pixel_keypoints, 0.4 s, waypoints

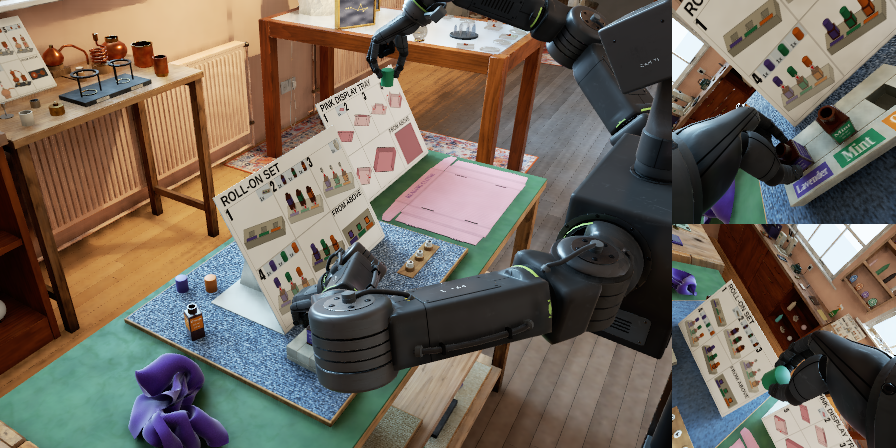R 104 -307 1221, 0 85 52, -99 -6 11, 18, tips 12 23 105, 20 54 105, 5 54 105, -9 36 47, -18 35 42. L -38 189 1105, 0 85 52, 83 30 -48, 22, tips 13 -15 105, 13 -63 106, 6 -36 60, -8 -34 52, -18 -33 48. Base. Camera 1678, 0 -85 -52

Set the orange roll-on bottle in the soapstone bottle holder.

R553181500556273501545272499t502514496i499492497m500496498r500500500l500500500 L463552470475644469454628473t499503500i500497500m499500503r500500503l500500502 B500500500
